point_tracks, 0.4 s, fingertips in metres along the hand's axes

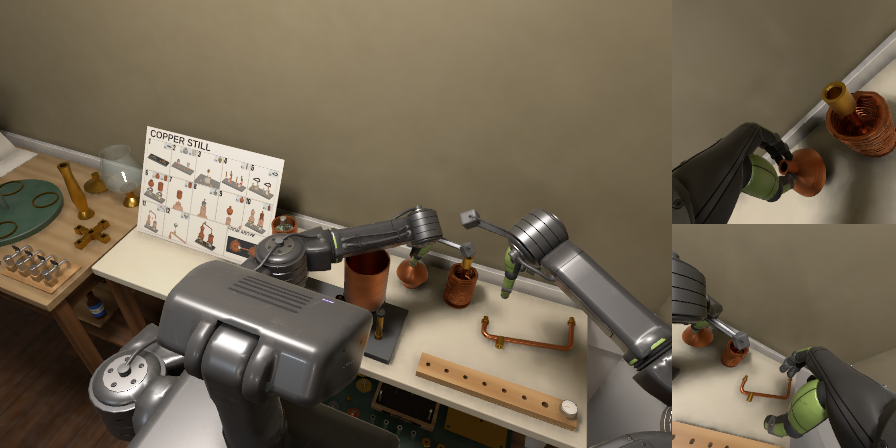R 330 100 859, 0 75 67, 53 -57 63, 65, tips 15 7 125, 24 87 125, 6 87 125, -10 41 66, -21 39 60. L 194 84 1130, -18 69 70, -38 61 -70, 15, tips 15 -32 124, 24 -63 125, 6 -62 126, -10 -41 57, -21 -41 51. Base. Camera 909, 1 -74 -67
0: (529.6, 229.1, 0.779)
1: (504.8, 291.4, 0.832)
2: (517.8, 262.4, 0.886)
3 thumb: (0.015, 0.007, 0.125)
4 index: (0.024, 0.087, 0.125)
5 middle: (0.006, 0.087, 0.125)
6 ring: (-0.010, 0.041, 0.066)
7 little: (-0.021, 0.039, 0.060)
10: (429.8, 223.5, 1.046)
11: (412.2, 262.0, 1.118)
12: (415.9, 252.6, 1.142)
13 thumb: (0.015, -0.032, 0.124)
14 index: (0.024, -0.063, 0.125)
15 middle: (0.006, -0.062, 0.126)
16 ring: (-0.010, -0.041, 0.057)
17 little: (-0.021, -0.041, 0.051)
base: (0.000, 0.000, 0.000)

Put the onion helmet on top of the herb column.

0: (529.5, 229.0, 0.779)
1: (504.8, 291.4, 0.832)
2: (517.8, 262.3, 0.886)
10: (431.0, 203.3, 1.005)
11: (413.4, 242.6, 1.082)
12: (415.7, 237.2, 1.096)
13 thumb: (0.016, -0.042, 0.121)
14 index: (0.023, -0.059, 0.124)
15 middle: (0.006, -0.055, 0.123)
16 ring: (-0.010, -0.043, 0.056)
